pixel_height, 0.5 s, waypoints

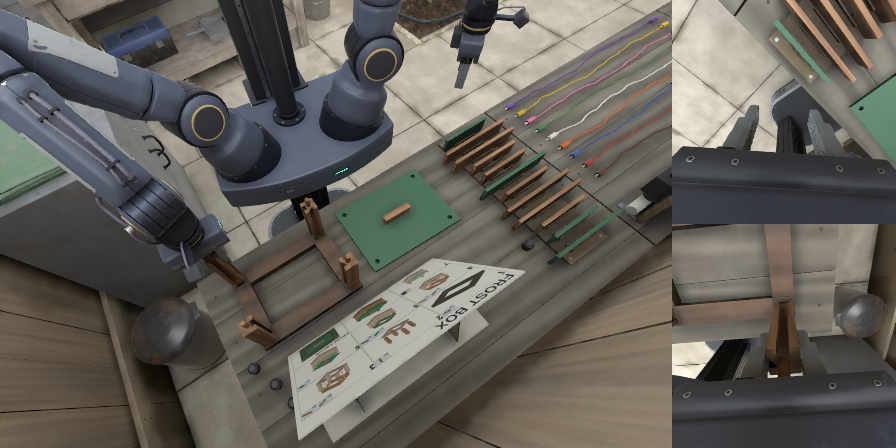R -308 612 245, 0 100 0, -84 0 -54, 29. L 272 574 718, 0 100 0, -30 0 -95, 55. Base. Camera 777, -8 88 46, 100 9 0

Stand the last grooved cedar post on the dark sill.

R218262153500500500471 L460074202 B500500500
